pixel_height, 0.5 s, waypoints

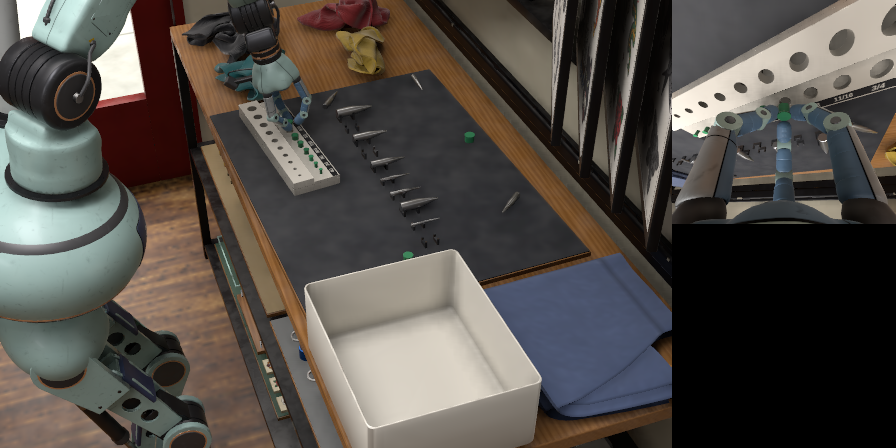R -127 1089 1723, 25 97 -2, 50 -11 86, 13, tips 0 -15 146, 14 8 146, -11 6 145. Base. Camera 1151, -2 62 78, 100 3 0

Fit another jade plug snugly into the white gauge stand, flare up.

R291123052508500501497t500502499i498497499m500500500 B500500500
